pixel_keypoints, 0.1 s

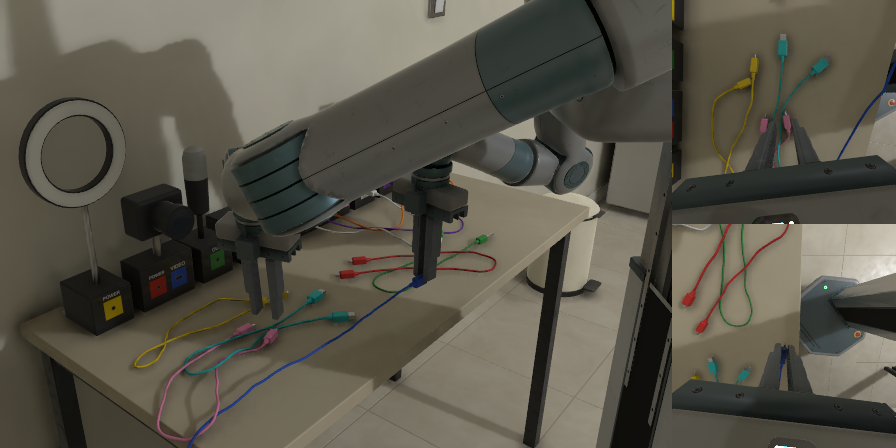R 156 82 1205, 0 91 41, 67 30 -68, 11. L -116 141 1156, 5 86 51, 92 16 -36, 28. Base. Camera 1425, 0 -91 -41

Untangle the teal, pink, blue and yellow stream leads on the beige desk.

R591474500582564499593572501 L432532505451626503426617504 B500500500
